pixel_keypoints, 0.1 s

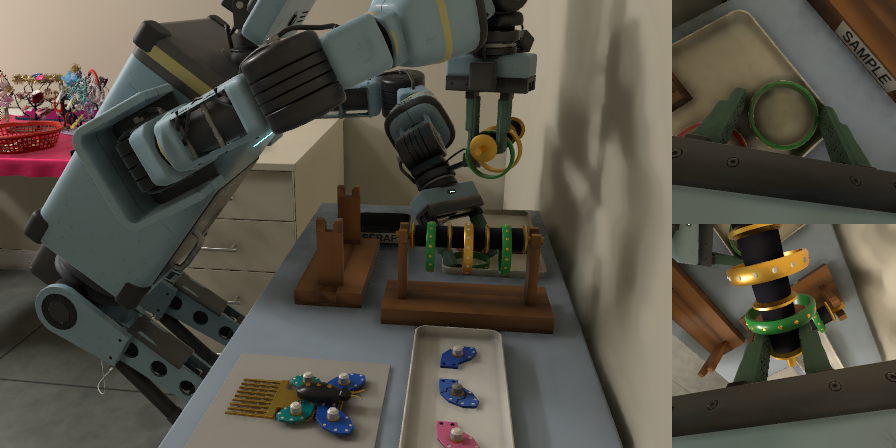R 211 -113 924, 2 95 32, 87 14 -47, 29. L 223 51 1095, 35 88 -31, -86 18 -47, 76. Base. Camera 431, -2 -95 -33

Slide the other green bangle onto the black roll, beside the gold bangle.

R653246500636376497662379503 L603449500613551502651535497 B500500500
